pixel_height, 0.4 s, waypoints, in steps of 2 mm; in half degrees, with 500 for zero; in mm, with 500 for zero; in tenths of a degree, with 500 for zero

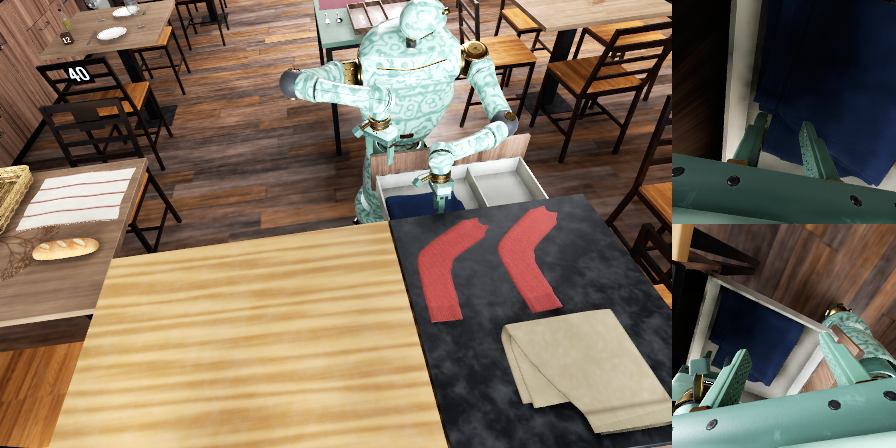R 72 862 1084, 0 100 -1, -71 0 70, 76. L 273 1054 1007, 3 98 -19, -10 19 98, 36. Base. Camera 1780, -6 74 67, 100 9 0

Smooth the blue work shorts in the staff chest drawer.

R379155459 L434224336492501499488 B500500500
